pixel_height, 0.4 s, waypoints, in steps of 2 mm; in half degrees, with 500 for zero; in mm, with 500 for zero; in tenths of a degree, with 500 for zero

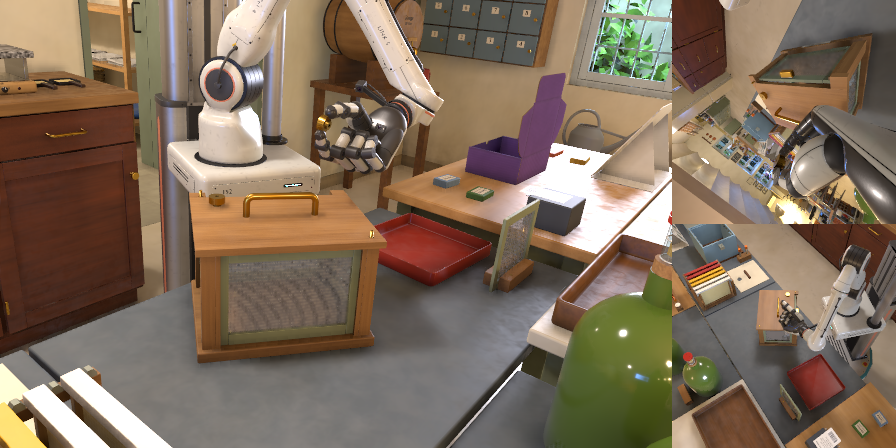R 2 209 953, -49 -41 -77, -33 91 -27, 9, tips 21 45 176, 22 88 177, 10 64 89, -15 61 80, -31 60 72. Base. Camera 1282, 3 38 92, 100 -8 0

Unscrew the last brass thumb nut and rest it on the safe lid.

R319127532528496538491t502515496i502486496m500499500r500500500l501500500 B500500500
